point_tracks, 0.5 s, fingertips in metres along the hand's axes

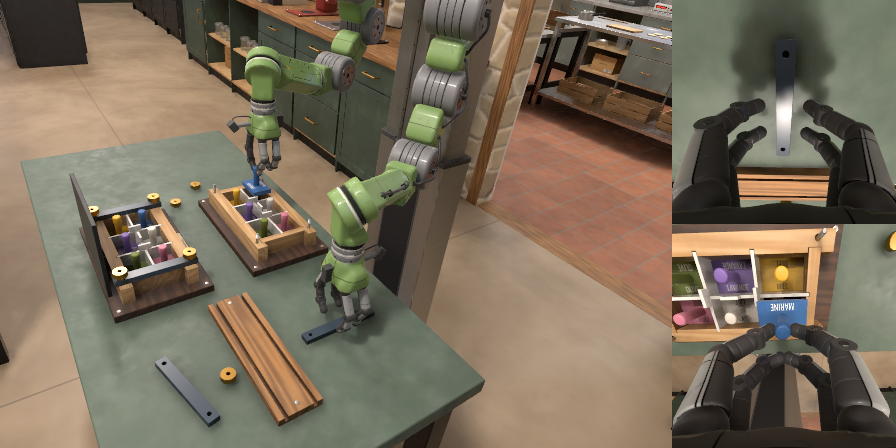R -189 -147 1222, -9 83 55, -56 -50 66, 13, tips 19 -15 146, 18 13 146, -18 6 144, -18 -6 144. L 8 177 934, -9 83 55, 55 50 -66, 42, tips 19 29 147, 18 -29 146, -18 -29 147, -18 29 146. Base. Camera 697, 9 -83 -55
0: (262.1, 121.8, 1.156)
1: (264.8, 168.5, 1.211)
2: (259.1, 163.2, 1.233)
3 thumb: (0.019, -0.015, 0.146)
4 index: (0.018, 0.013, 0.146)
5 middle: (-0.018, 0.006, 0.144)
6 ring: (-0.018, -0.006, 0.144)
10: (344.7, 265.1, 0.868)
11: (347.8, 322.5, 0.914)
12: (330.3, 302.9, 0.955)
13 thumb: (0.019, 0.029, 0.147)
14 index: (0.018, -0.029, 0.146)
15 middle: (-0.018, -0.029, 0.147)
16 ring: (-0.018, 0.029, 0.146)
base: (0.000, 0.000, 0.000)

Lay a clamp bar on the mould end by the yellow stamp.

0: (261.7, 129.3, 1.166)
1: (263.3, 174.3, 1.225)
2: (259.8, 171.0, 1.239)
3 thumb: (0.019, -0.006, 0.142)
4 index: (0.018, 0.000, 0.141)
5 middle: (-0.018, -0.002, 0.140)
6 ring: (-0.018, 0.002, 0.140)
10: (344.7, 265.2, 0.868)
11: (347.8, 322.5, 0.914)
12: (330.3, 303.0, 0.954)
